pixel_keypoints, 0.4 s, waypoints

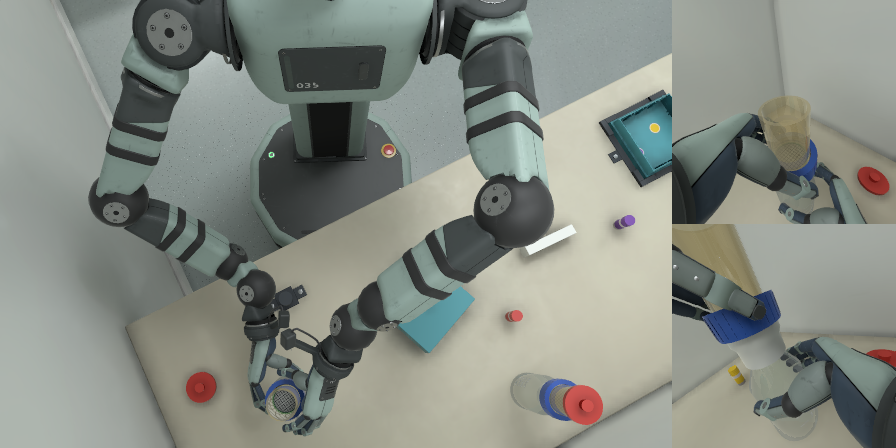R -86 310 1001, 69 70 21, -68 72 -16, 63, tips 12 2 104, 18 77 105, 3 78 105, -11 78 102. L -82 290 908, -65 26 71, -16 -97 20, 76, tips 13 5 104, 18 -84 105, 3 -84 105, -11 -84 102. Base. Camera 1906, 1 -21 -98

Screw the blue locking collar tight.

R442659509472747497435756507t501522499i500488500m500494500r500496500 L481710512429726498472792504t500500500i500501500m500500500r500500500 B500500500
